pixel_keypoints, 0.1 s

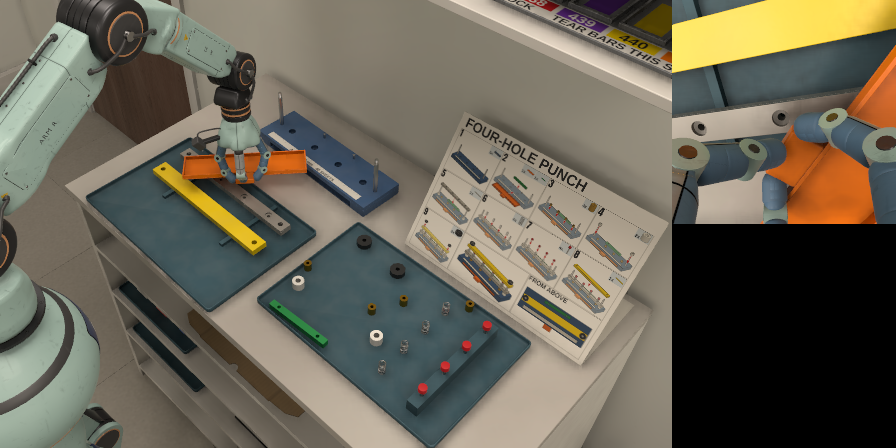R -198 -99 1548, 2 80 60, -6 -60 80, 23, tips 0 -7 138, 23 3 144, -26 7 145. Base. Camera 1125, 0 -69 -73

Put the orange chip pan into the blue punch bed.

R409355501412434505414424497t500501500i472495486m528491487 B500500500
